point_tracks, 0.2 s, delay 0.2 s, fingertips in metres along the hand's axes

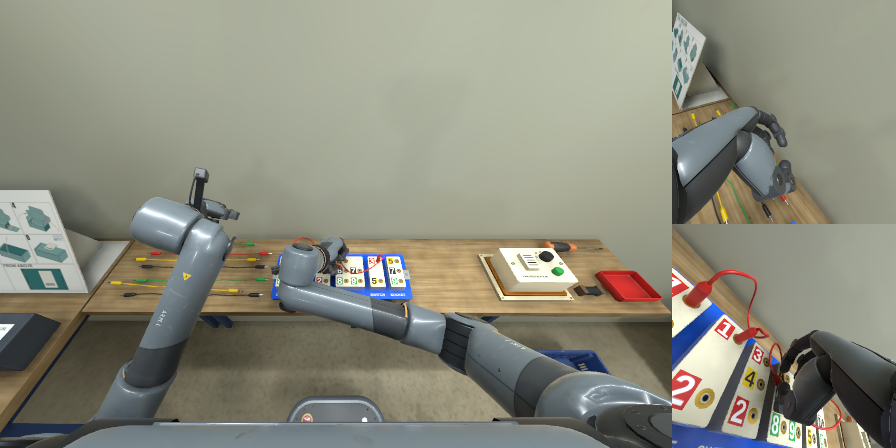R 4 117 662, 38 61 70, 21 -79 58, 5, tips 17 31 107, 25 62 109, 6 44 75, -13 40 66. L -269 -31 563, 41 3 91, 89 22 -41, 9, tips 17 -28 107, 26 -64 109, 6 -44 75, -13 -40 67. Base. Head 0 48. Camera 625, 0 -67 -74
0: (319.1, 239.9, 0.578)
1: (335.4, 266.3, 0.655)
2: (337.2, 258.9, 0.669)
3 thumb: (0.017, 0.031, 0.107)
4 index: (0.025, 0.062, 0.109)
5 middle: (0.006, 0.044, 0.075)
6 ring: (-0.013, 0.040, 0.066)
10: (178.0, 205.9, 0.454)
11: (232.2, 211.8, 0.557)
12: (224.2, 209.6, 0.569)
13 thumb: (0.017, -0.028, 0.107)
14 index: (0.026, -0.064, 0.109)
15 middle: (0.006, -0.044, 0.075)
16 ring: (-0.013, -0.040, 0.067)
base: (0.000, 0.000, 0.000)
head: (-0.001, 0.836)

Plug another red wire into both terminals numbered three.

0: (319.1, 240.3, 0.580)
1: (335.4, 266.7, 0.656)
2: (337.2, 259.1, 0.671)
10: (178.0, 206.0, 0.454)
11: (232.2, 211.8, 0.557)
12: (224.1, 209.6, 0.569)
